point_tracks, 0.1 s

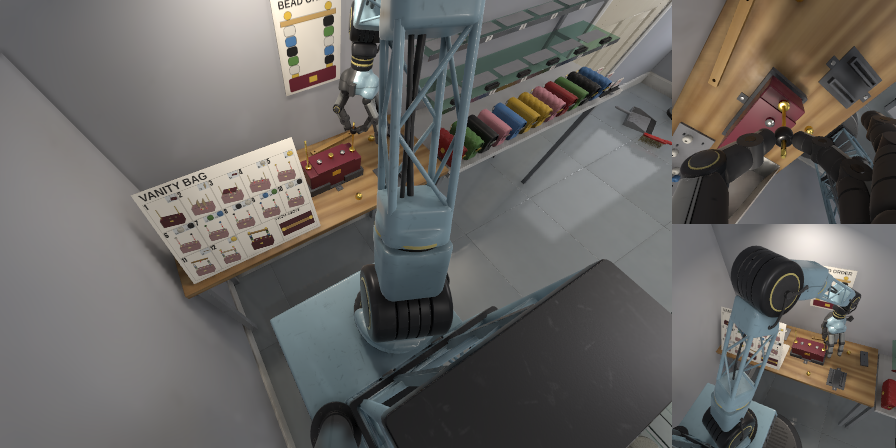R 58 -316 886, -6 64 76, 92 34 -21, 18, tips 0 -22 175, 30 95 176, 0 19 177, -30 94 176. Camera 799, 0 -51 -86
0: (357.8, 86.8, 0.795)
1: (347.7, 123.3, 0.890)
2: (358.6, 126.4, 0.883)
3: (0.000, -0.022, 0.175)
4: (0.030, 0.095, 0.176)
5: (0.000, 0.019, 0.177)
6: (-0.030, 0.094, 0.176)

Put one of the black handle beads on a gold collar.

0: (357.0, 98.3, 0.825)
1: (349.3, 133.0, 0.919)
2: (355.7, 134.8, 0.915)
3: (0.000, -0.009, 0.170)
5: (0.000, -0.001, 0.169)
